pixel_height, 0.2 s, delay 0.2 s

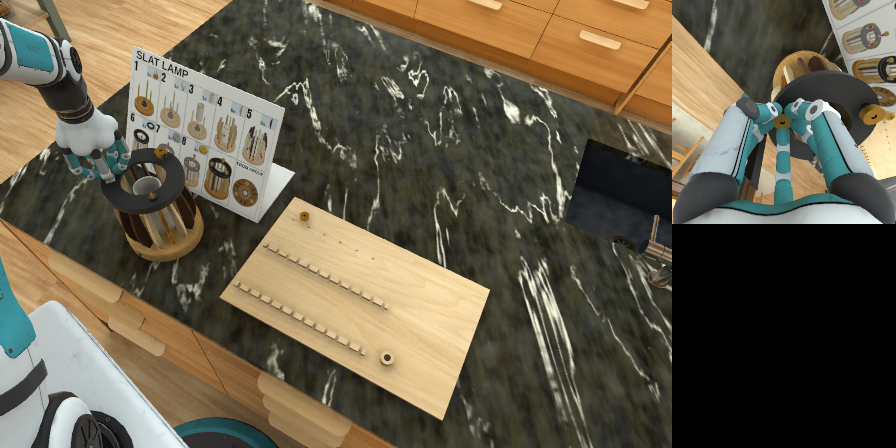R -414 723 593, 0 100 0, 90 0 -43, 19, tips 0 -18 147, 15 -5 147, 10 12 147, -12 14 146, -17 -9 147. Base. Camera 954, 6 83 55, 100 -7 0

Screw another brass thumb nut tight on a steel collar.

R107168231500573500502t500499500i501500500m501501500r500501500l500500499 B500500500
